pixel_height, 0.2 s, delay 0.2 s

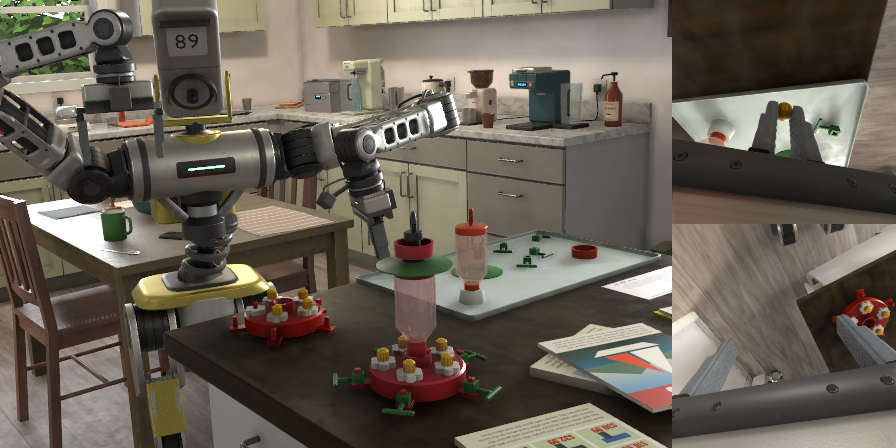R -371 181 1413, 0 100 0, 93 0 36, 110. L 67 399 1503, 20 98 5, -24 0 97, 15. Base. Camera 486, -1 22 98, 100 5 0

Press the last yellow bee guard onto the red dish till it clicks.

R123153305 L336258093500500501492
